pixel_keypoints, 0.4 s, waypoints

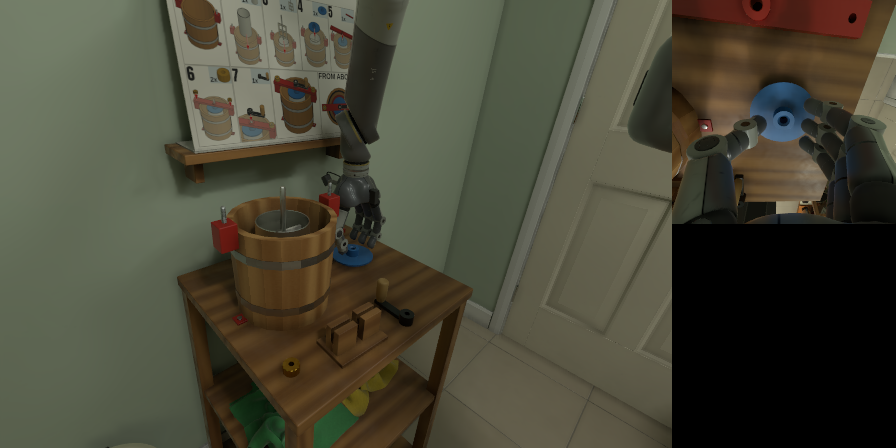R 43 41 830, -1 89 46, 71 -32 63, 47, tips 0 -36 176, 30 34 178, 0 34 178, -30 34 178. Base. Camera 438, 5 -90 -42

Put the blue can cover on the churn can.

R518466509507538509524524508t500500500i500500500m500500500r500500500 B500500500
